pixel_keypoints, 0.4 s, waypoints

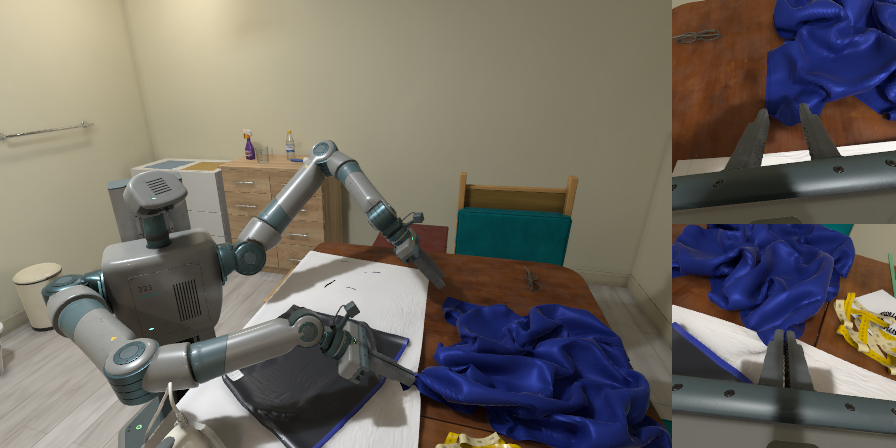R 159 340 848, 86 47 18, -1 37 -93, 3. L 309 165 1137, 68 72 12, -24 37 -90, 44. Camera 1446, -4 -93 -36

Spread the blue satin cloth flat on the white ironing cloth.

R526697505571726501573734508 L600543483619601490619584490
